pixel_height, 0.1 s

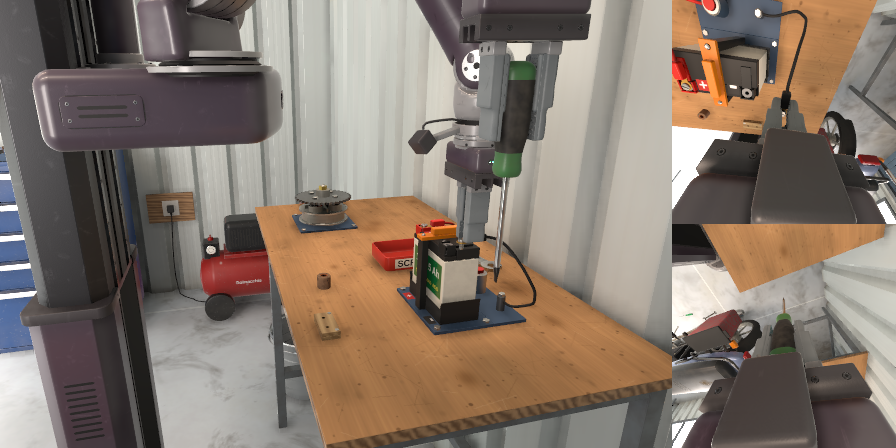R 162 50 442, 0 100 0, 100 0 9, 30. L 189 218 634, 0 100 -1, 19 0 -98, 11. Base. Camera 395, 0 31 95, 100 1 0

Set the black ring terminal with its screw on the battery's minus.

R511125346500500500470 L465225175501497500496 B500500500
